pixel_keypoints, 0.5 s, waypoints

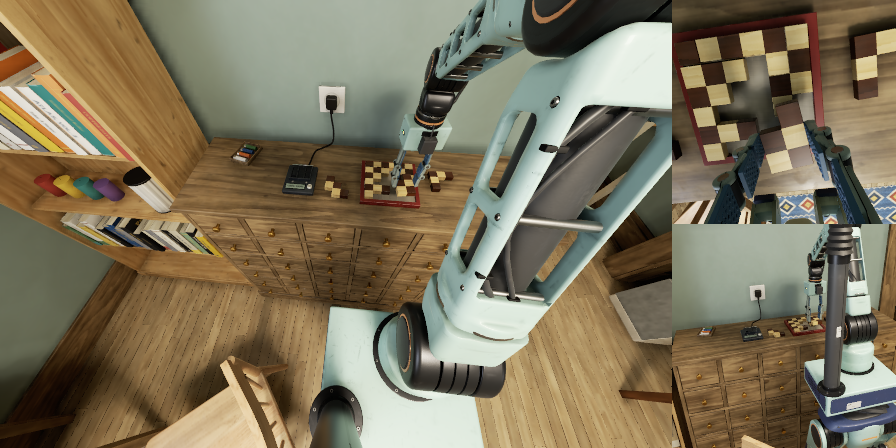R 203 -130 649, -2 56 83, 100 -2 3, 50. Base. Head 6 57. Camera 547, 0 -54 -84

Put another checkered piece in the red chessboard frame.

R587383513563433515583436507 B500500500
